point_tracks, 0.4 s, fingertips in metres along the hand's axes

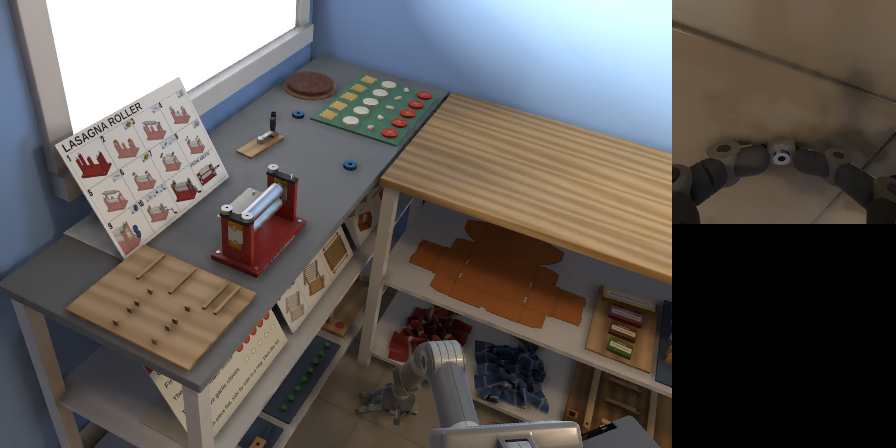R 198 660 2212, -9 60 79, -98 -21 4, 18, tips 0 -24 158, 30 115 165, 0 17 159, -30 112 167. Base. Camera 1870, 8 -78 -62
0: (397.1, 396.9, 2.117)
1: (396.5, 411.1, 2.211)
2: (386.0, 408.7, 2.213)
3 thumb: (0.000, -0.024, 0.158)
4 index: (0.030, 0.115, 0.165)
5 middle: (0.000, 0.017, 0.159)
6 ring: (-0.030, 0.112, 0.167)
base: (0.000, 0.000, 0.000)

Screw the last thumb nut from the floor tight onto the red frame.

0: (396.1, 398.8, 2.110)
1: (393.5, 412.5, 2.205)
2: (387.4, 411.1, 2.206)
3 thumb: (0.000, -0.021, 0.157)
4 index: (0.030, 0.109, 0.169)
5 middle: (0.000, 0.014, 0.158)
6 ring: (-0.030, 0.103, 0.172)
